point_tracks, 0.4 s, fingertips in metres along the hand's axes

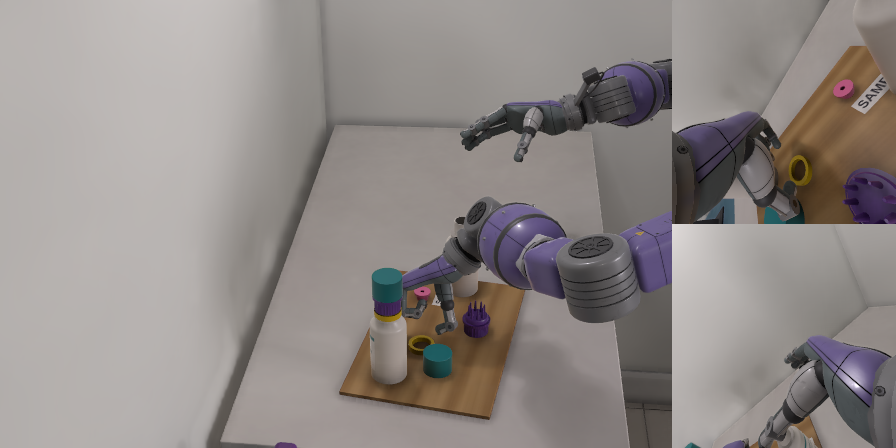R 270 -135 1793, -68 65 -34, -67 -35 66, 96, tips 15 -12 123, 21 106 124, 4 106 125, -13 107 122. L 136 173 1705, -8 97 21, 93 15 -33, 35, tips 15 -13 111, 15 -81 112, 6 -44 74, -10 -40 66. Base. Camera 1063, -4 -86 -51
0: (534.7, 101.6, 1.834)
1: (518.2, 154.7, 1.755)
2: (466.6, 134.2, 1.831)
3 thumb: (0.015, -0.012, 0.123)
4 index: (0.021, 0.106, 0.124)
5 middle: (0.004, 0.106, 0.125)
6 ring: (-0.013, 0.107, 0.122)
10: (425.2, 257.7, 1.679)
11: (434.1, 331.7, 1.696)
12: (402.1, 325.7, 1.714)
13 thumb: (0.015, -0.013, 0.111)
14 index: (0.015, -0.081, 0.112)
15 middle: (0.006, -0.044, 0.074)
16 ring: (-0.010, -0.040, 0.066)
base: (0.000, 0.000, 0.000)

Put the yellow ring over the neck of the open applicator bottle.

0: (534.6, 101.6, 1.834)
1: (518.1, 154.7, 1.755)
2: (466.5, 134.3, 1.832)
10: (424.4, 263.9, 1.679)
11: (435.8, 337.4, 1.696)
12: (402.8, 333.1, 1.710)
13 thumb: (0.014, -0.013, 0.111)
14 index: (0.015, -0.082, 0.112)
16 ring: (-0.011, -0.040, 0.066)
